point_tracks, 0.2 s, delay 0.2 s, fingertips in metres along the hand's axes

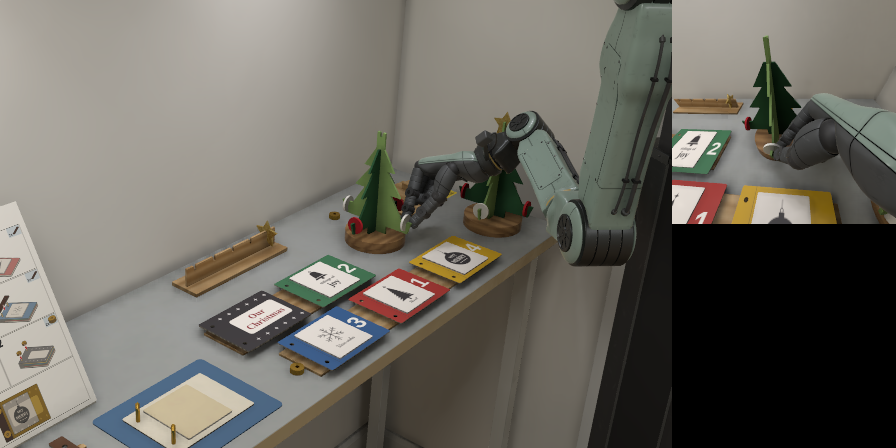R 142 -14 1845, -51 86 -1, -64 -37 68, 0, tips 19 46 149, 22 65 151, 8 53 78, -13 50 69. Camera 862, 5 -90 -44
0: (443.8, 160.3, 1.847)
1: (414.8, 217.6, 1.839)
2: (407.4, 213.7, 1.852)
3 thumb: (0.019, 0.046, 0.149)
4 index: (0.022, 0.065, 0.151)
5 middle: (0.008, 0.053, 0.078)
6 ring: (-0.013, 0.050, 0.069)

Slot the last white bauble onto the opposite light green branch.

0: (444.6, 163.0, 1.847)
1: (415.5, 220.2, 1.839)
2: (408.2, 216.3, 1.853)
3 thumb: (0.021, 0.055, 0.146)
4 index: (0.023, 0.057, 0.149)
